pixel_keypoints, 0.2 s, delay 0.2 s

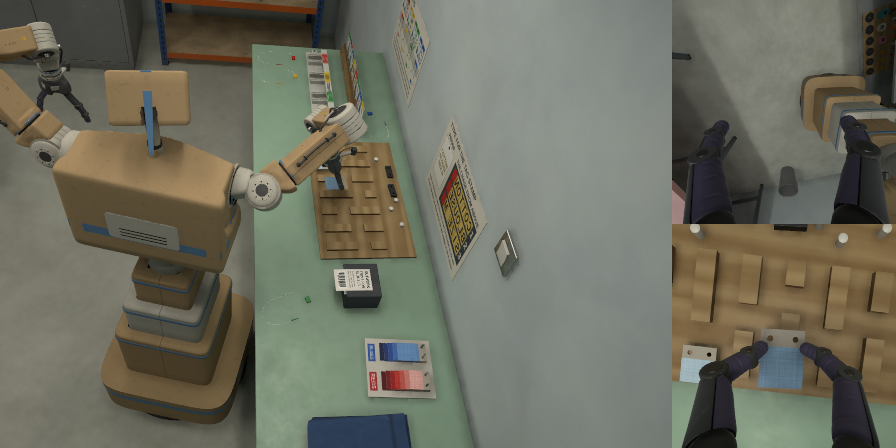R 14 -152 1956, 21 53 82, 20 80 -57, 37, tips 0 -27 146, 0 27 147. L -849 -345 1744, -15 60 79, 98 22 2, 126, tips 0 75 146, 0 -74 147. Base. Camera 1528, 15 -60 -79

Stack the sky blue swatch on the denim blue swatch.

R500395479505422478508435482t500525490i500464483 L219288500252341500206326500
